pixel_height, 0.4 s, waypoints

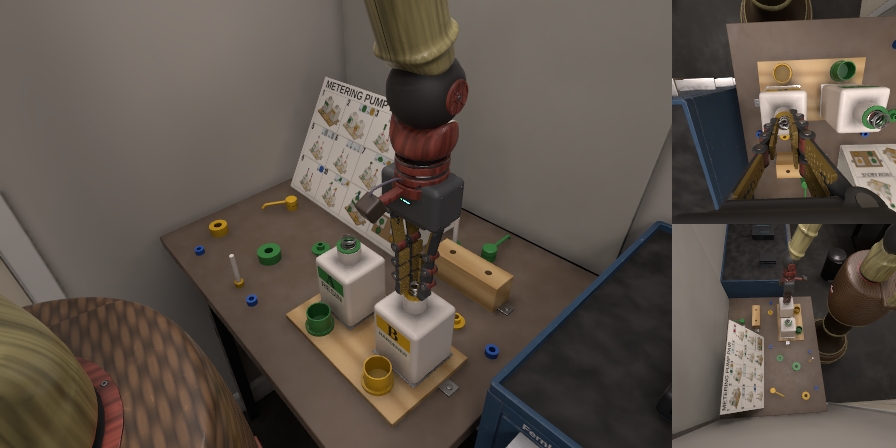R 81 437 444, 0 100 0, -63 0 78, 16. Base. Camera 610, -5 59 80, 100 8 0

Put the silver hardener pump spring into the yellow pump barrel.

R415282171500500500513 B501500500
